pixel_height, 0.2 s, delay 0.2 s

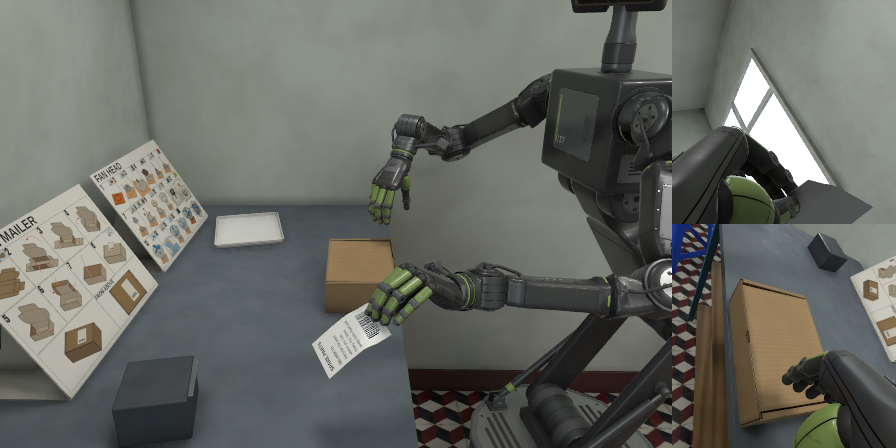R 146 461 1264, 5 100 5, -62 7 -78, 90, tips 15 -5 125, 21 99 125, 4 100 126, -12 99 122, -27 97 106. L 55 421 699, -78 41 -46, 34 91 24, 0, tips 15 -42 124, 21 -53 125, 4 -53 125, -12 -51 121, -27 -51 109. Base. Camera 605, -1 36 93, 100 2 0

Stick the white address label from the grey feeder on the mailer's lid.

R373206142500497500470t500517500i500482500m500483500r500483500l500486503 L375282184500511500500t502489496i499508497m500504498r500500500l500500500 B500500500
